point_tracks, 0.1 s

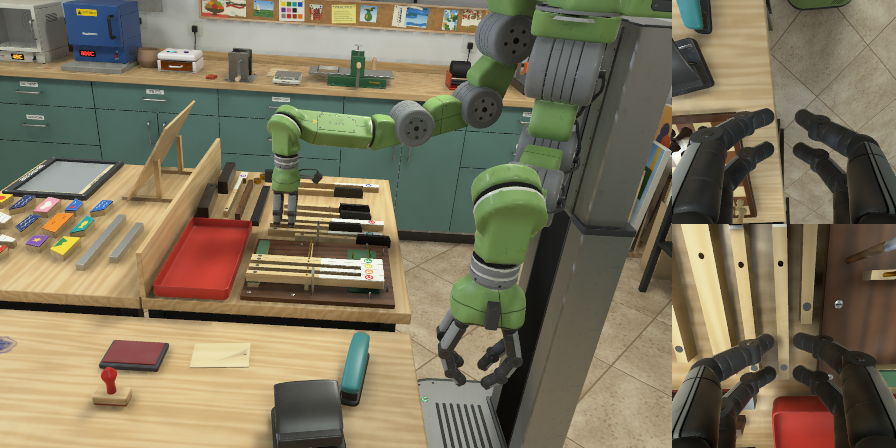R -131 -11 1417, -6 89 45, -2 45 -89, 16, tips 18 -16 146, 18 16 146, -18 16 146, -18 -16 146. L 189 200 755, -5 89 45, 99 10 -8, 18, tips 19 17 147, 18 -17 146, -18 -17 146, -18 17 146. Base. Camera 677, 6 -89 -45
0: (285.2, 175.5, 1.363)
1: (285.2, 215.6, 1.433)
2: (283.8, 221.8, 1.400)
3: (0.018, -0.016, 0.146)
4: (0.018, 0.016, 0.146)
5: (-0.018, 0.016, 0.146)
6: (-0.018, -0.016, 0.146)
10: (487.2, 295.5, 0.702)
11: (485.7, 369.7, 0.754)
12: (457.6, 366.4, 0.757)
13: (0.019, 0.017, 0.147)
14: (0.018, -0.017, 0.146)
15: (-0.018, -0.017, 0.146)
16: (-0.018, 0.017, 0.146)
base: (0.000, 0.000, 0.000)

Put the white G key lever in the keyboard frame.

0: (284.9, 180.4, 1.369)
1: (284.9, 220.2, 1.439)
2: (283.4, 226.4, 1.406)
3: (0.018, -0.015, 0.146)
10: (486.9, 295.5, 0.702)
11: (485.5, 369.8, 0.754)
12: (457.4, 366.5, 0.757)
13: (0.019, 0.018, 0.146)
14: (0.018, -0.018, 0.146)
16: (-0.018, 0.018, 0.146)
